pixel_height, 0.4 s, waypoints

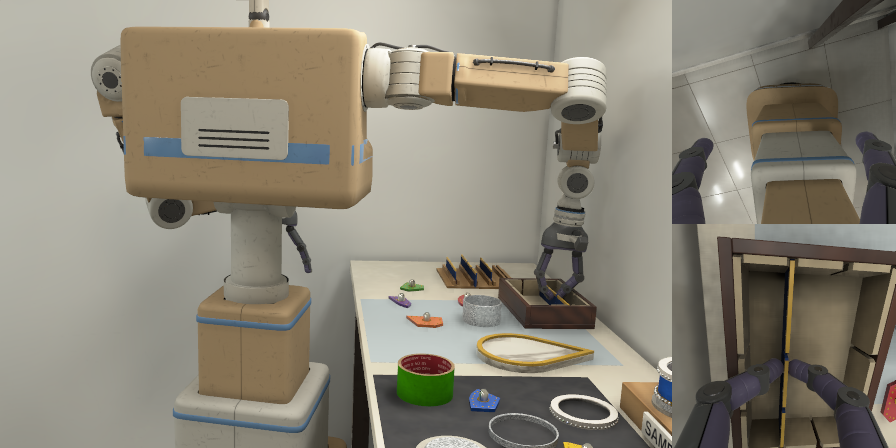R 463 420 1388, -9 100 -1, -100 -9 -4, 2, tips 0 -9 145, 0 10 146. L -129 426 1593, 0 100 0, 98 0 -20, 126, tips 0 75 146, 0 -74 147. Base. Camera 463, 0 20 98, 100 -2 0

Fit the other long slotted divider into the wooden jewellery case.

R554275078500496500512t500493500i500505500 L276264037500500500500
